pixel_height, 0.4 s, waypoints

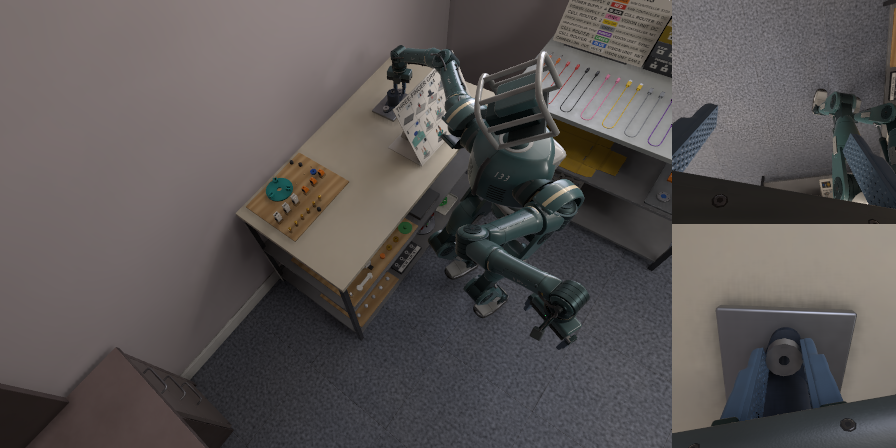R 85 1495 1610, 0 100 -1, 91 0 -41, 29. L 373 1170 333, 0 100 0, -48 0 88, 110. Base. Camera 1548, -13 85 50, 99 15 0

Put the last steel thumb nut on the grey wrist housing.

R399091045500500500492 L543325379
